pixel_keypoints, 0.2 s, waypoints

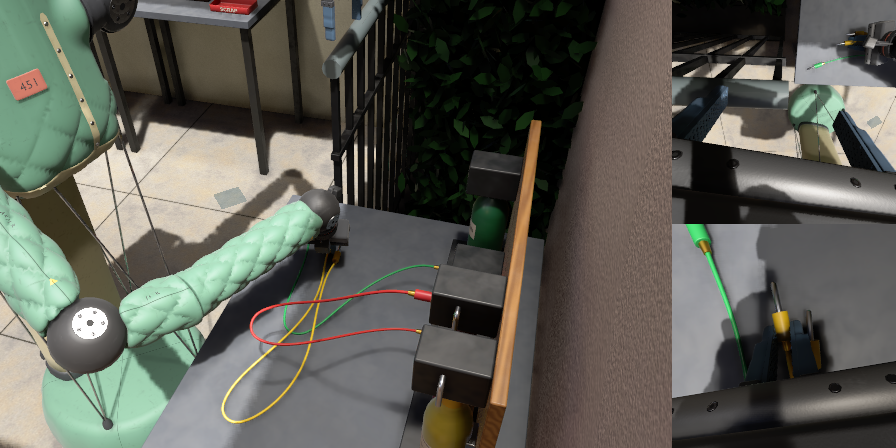R -19 56 1422, 8 41 91, 99 5 -11, 14. L 17 -434 1302, 3 75 66, -48 59 -65, 110. Base. Camera 993, -3 -75 -66

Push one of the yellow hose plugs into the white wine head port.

R486503500487533500495534501 L506127500 B500500500
